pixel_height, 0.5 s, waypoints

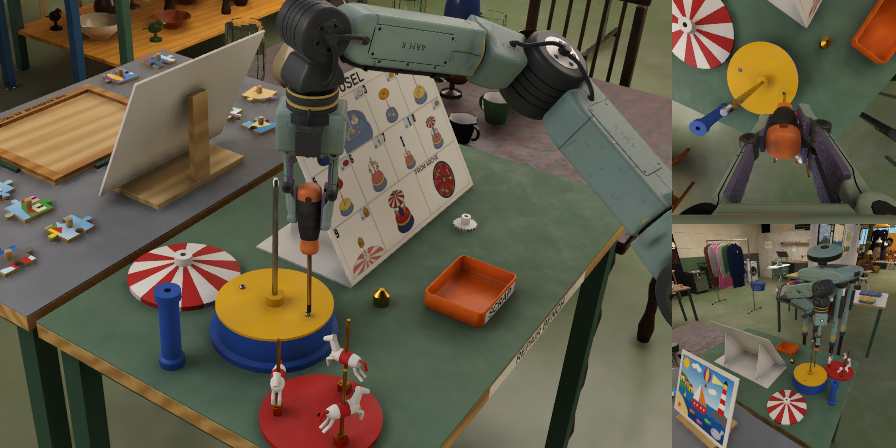R -9 605 1021, 1 100 0, 100 -1 -8, 31. Base. Camera 835, 2 52 85, 100 -4 0

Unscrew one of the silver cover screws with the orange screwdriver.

R309212224500512500491 B500500500
